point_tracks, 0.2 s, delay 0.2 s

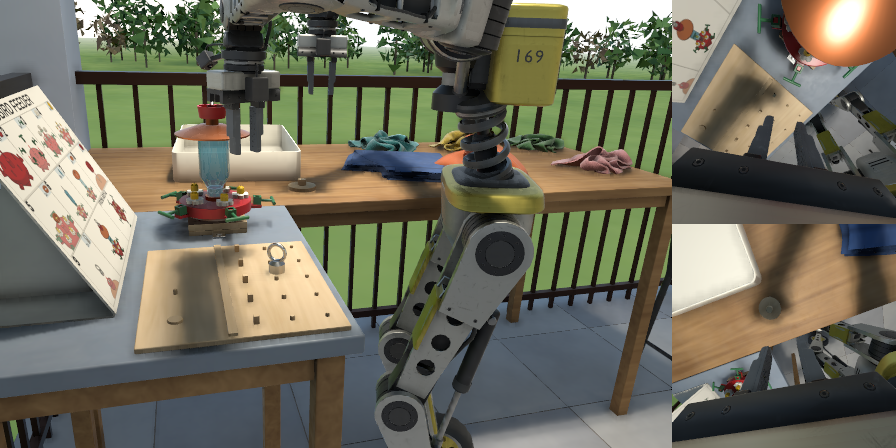R -35 -316 1275, -3 95 32, 99 0 12, 36. L -151 -130 904, -4 95 32, 73 -20 66, 30. Base. Camera 1163, 3 -95 -32
0: (321.3, 34.2, 1.236)
1: (308.1, 88.0, 1.272)
2: (331.7, 88.6, 1.278)
10: (243.1, 70.0, 0.865)
11: (256.8, 143.2, 0.920)
12: (231.8, 146.2, 0.888)
base: (0.000, 0.000, 0.000)

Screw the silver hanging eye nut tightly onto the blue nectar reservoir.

0: (321.2, 34.2, 1.236)
1: (308.1, 88.0, 1.271)
2: (331.7, 88.6, 1.278)
10: (268.1, 113.0, 0.811)
11: (279.9, 187.7, 0.868)
12: (257.0, 193.6, 0.831)
